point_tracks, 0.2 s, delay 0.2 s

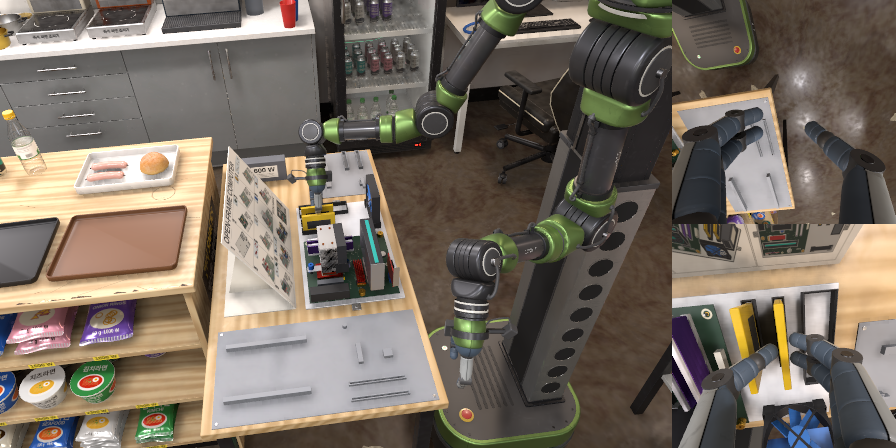R -57 -53 1587, 0 71 70, -12 -69 71, 12, tips 0 -15 146, 12 14 147, -12 14 147. L 242 278 1001, 4 76 65, -13 65 -75, 46, tips 0 32 145, 12 -31 146, -12 -31 147. Base. Camera 1068, -4 -75 -65
0: (315.3, 175.3, 1.503)
1: (316.8, 209.2, 1.576)
2: (315.8, 202.2, 1.598)
3: (0.000, -0.015, 0.146)
4: (0.012, 0.014, 0.147)
5: (-0.012, 0.014, 0.147)
10: (468.0, 327.5, 0.922)
11: (460.8, 380.9, 0.976)
12: (459.1, 351.8, 1.025)
13: (0.000, 0.032, 0.145)
14: (0.012, -0.031, 0.146)
15: (-0.012, -0.031, 0.147)
base: (0.000, 0.000, 0.000)

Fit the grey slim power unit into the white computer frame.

0: (315.0, 170.1, 1.491)
1: (316.5, 204.6, 1.564)
2: (315.5, 197.5, 1.587)
3: (0.000, -0.015, 0.145)
4: (0.012, 0.014, 0.146)
10: (467.9, 327.4, 0.923)
11: (460.7, 380.9, 0.976)
12: (459.1, 351.7, 1.026)
13: (0.000, 0.031, 0.145)
14: (0.012, -0.031, 0.147)
15: (-0.012, -0.030, 0.147)
